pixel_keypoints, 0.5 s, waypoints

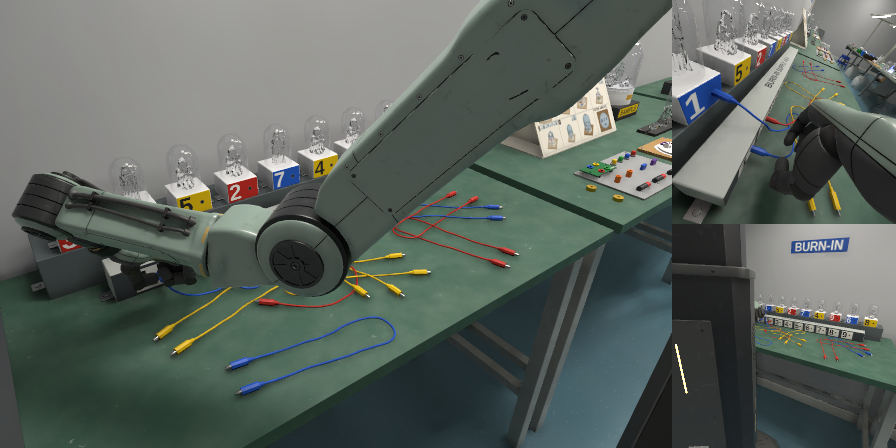R -291 97 824, -13 71 69, 86 -26 43, 12, tips 22 34 129, 23 78 130, 8 53 90, -13 48 80. Base. Camera 554, 0 -86 -51

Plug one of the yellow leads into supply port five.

R345503481333591462349574480t500500500i500500500m500500500r500500500 B500500500
